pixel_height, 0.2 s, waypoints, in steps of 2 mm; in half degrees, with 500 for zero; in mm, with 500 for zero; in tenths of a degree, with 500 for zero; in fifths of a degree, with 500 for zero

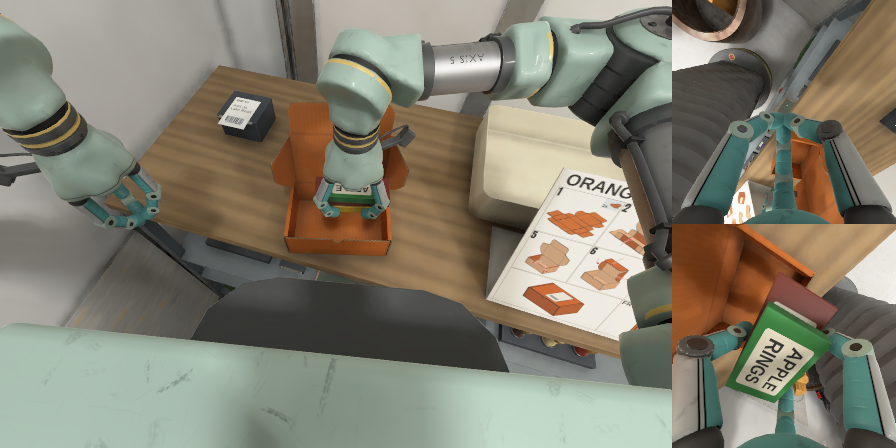R 26 437 297, 0 100 0, -5 0 -100, 58, tips 0 -46 147, 26 19 145, -26 19 145. L -290 374 235, 0 100 0, -70 0 71, 0, tips 0 7 146, 7 -4 147, -6 -4 147. Base. Head 5 60. Camera 1478, 0 87 50, 100 0 0

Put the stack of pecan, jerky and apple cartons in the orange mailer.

R338201500501500500485t500514498i493492497m507492497 L139212552500500500501t500496498i495503497m505502498 B500500500
